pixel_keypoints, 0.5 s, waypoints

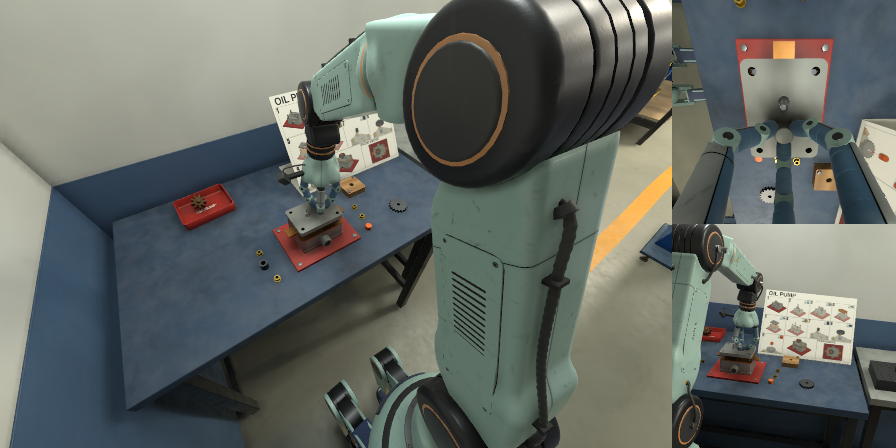R -40 -47 626, -6 69 73, -6 -73 68, 15, tips 0 -16 146, 14 8 146, -13 7 146. Camera 554, 0 -65 -76

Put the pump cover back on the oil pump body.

R484414507484477514483469498t500518491i479486486m519488488
